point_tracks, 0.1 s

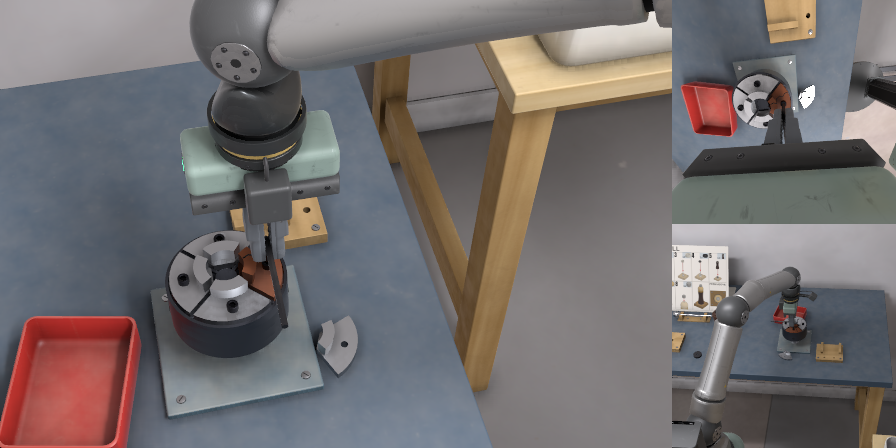R -56 15 800, -1 64 77, 98 -15 13, 4. Camera 768, 1 -64 -77
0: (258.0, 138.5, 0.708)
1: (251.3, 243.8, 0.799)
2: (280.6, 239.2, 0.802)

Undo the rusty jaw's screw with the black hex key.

0: (253.4, 138.3, 0.708)
1: (250.5, 238.7, 0.802)
2: (274.1, 244.1, 0.799)
